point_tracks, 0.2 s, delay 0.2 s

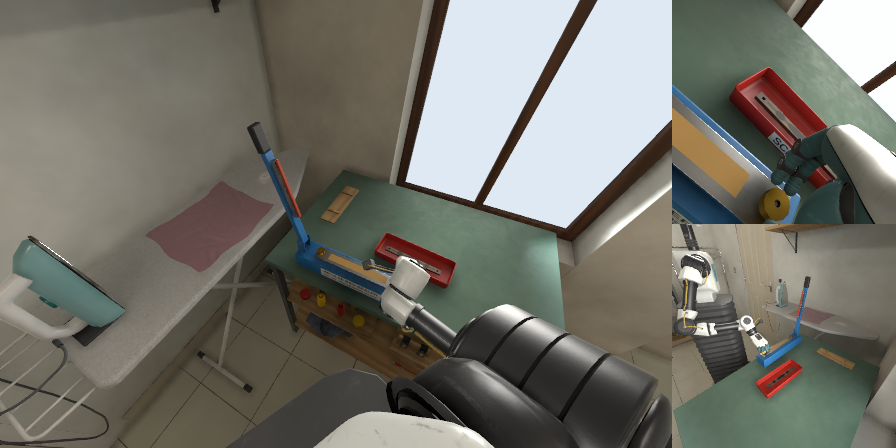R 193 181 789, 1 68 73, 35 -68 64, 29, tips 14 24 124, 24 69 125, 6 68 125, -10 43 56, -22 42 51. Base. Head -33 46. Camera 793, 0 -69 -72
0: (404.0, 258.4, 0.702)
1: (395.1, 287.4, 0.773)
2: (398.2, 274.3, 0.805)
3: (0.014, 0.024, 0.124)
4: (0.024, 0.069, 0.125)
5: (0.006, 0.068, 0.125)
6: (-0.010, 0.043, 0.056)
7: (-0.022, 0.042, 0.051)
base: (0.000, 0.000, 0.000)
head: (-0.569, 0.808)

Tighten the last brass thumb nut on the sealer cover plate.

0: (404.5, 258.5, 0.701)
1: (401.8, 287.3, 0.773)
2: (391.6, 274.8, 0.803)
3: (0.015, 0.024, 0.124)
5: (0.006, 0.069, 0.125)
6: (-0.010, 0.042, 0.060)
7: (-0.021, 0.039, 0.056)
